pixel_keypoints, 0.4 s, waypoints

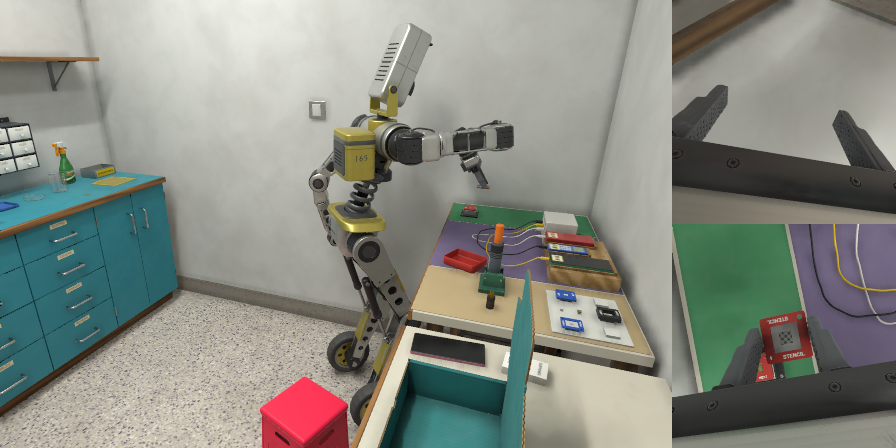R 585 -160 1695, 49 86 12, -36 33 -87, 47. L 167 149 2067, 83 40 39, -54 40 74, 110. Base. Camera 1412, 0 -94 -35

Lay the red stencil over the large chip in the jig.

R622414551636449547635455555 L513530500 B500500500
